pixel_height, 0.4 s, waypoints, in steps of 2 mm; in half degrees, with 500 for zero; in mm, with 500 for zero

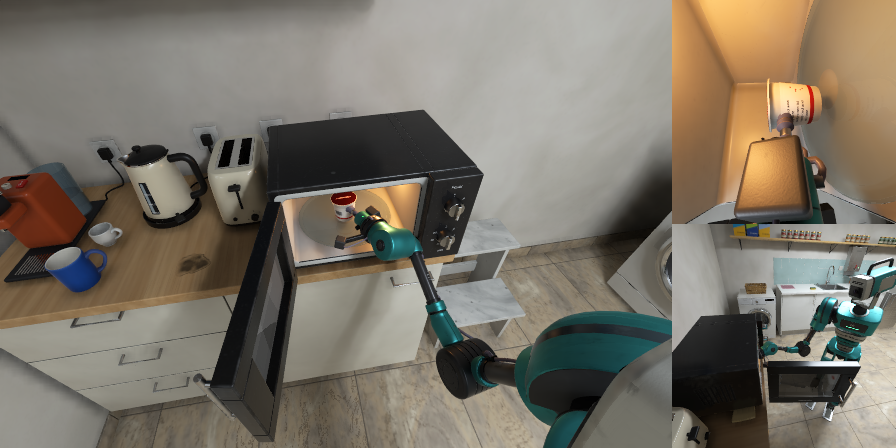R 11 519 630, -49 11 86, 28 96 4, 0. Camera 1492, -3 67 74, 100 5 0

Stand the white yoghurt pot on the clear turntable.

R347207478500504501500
